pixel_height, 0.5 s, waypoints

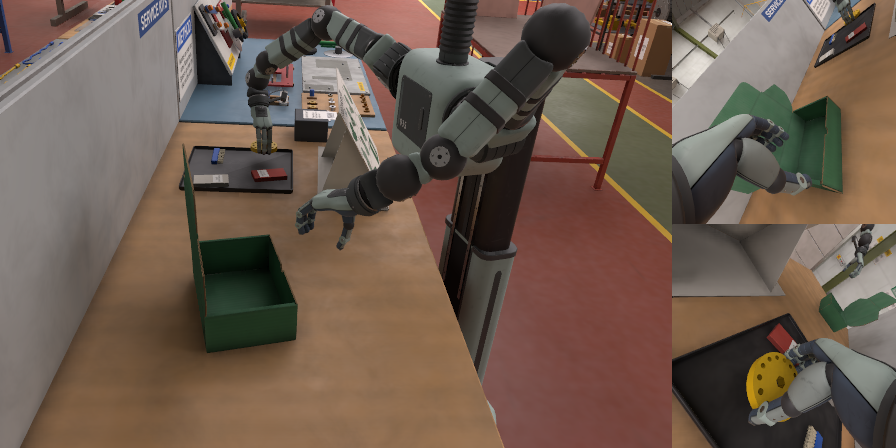R -167 694 1673, 0 100 -3, 24 -3 -97, 74, tips 13 -6 104, 18 81 106, 3 81 105, -11 77 102. L 16 527 890, -17 98 11, 84 20 -50, 53, tips 12 -6 105, 17 -72 105, 3 -72 105, -10 -73 102. Base. Camera 747, 3 49 87, 100 -7 0

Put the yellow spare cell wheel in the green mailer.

R264131100500500500485t500523502i500494501m501488499r500496500 L324233220500500500499t501501500i500501500m500500500r500500500 B500500500
